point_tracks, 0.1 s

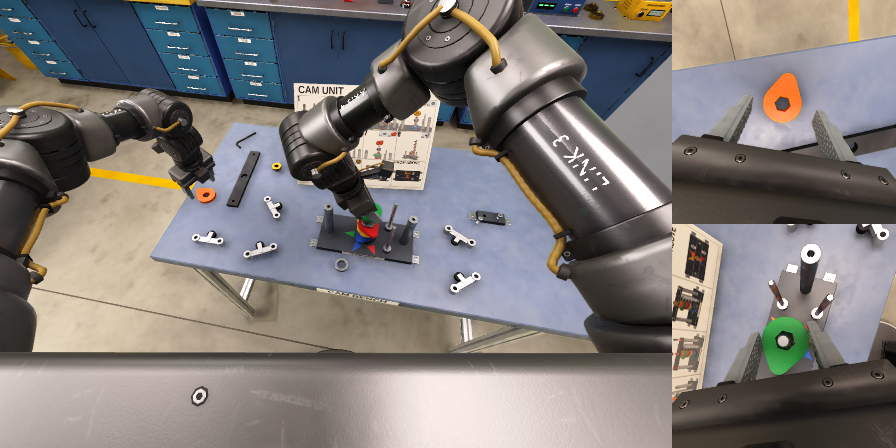R 89 -37 643, 48 34 81, 30 80 -52, 55. L -419 -118 806, -23 39 89, 53 -71 45, 74. Base. Head 0 57. Camera 1521, 0 -54 -84
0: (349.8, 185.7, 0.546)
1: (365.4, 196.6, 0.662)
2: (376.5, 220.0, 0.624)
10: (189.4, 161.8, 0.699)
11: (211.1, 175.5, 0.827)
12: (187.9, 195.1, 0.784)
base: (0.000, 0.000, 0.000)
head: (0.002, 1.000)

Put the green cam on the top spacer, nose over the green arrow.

0: (349.5, 193.3, 0.567)
1: (365.5, 204.2, 0.680)
2: (374.4, 223.5, 0.648)
10: (189.4, 161.8, 0.699)
11: (211.2, 175.5, 0.827)
12: (187.9, 195.1, 0.784)
